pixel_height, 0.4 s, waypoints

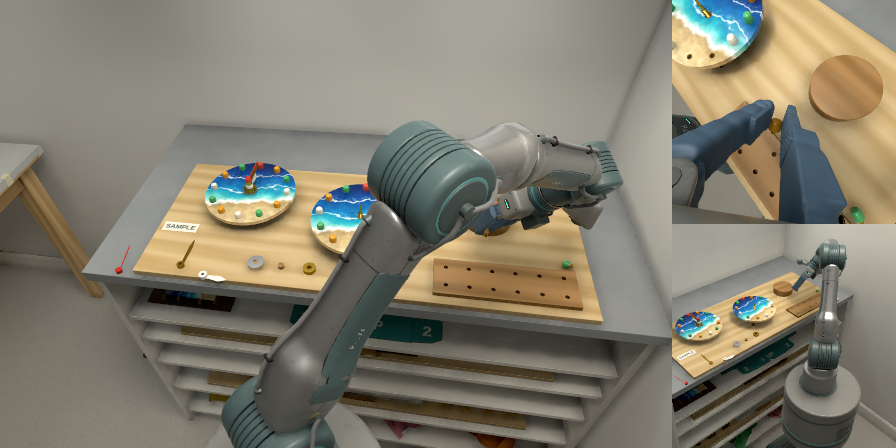R 267 691 673, -43 83 36, 88 29 38, 14. Base. Camera 789, -4 71 71, 100 5 0

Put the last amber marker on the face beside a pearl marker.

R425216117584482529496
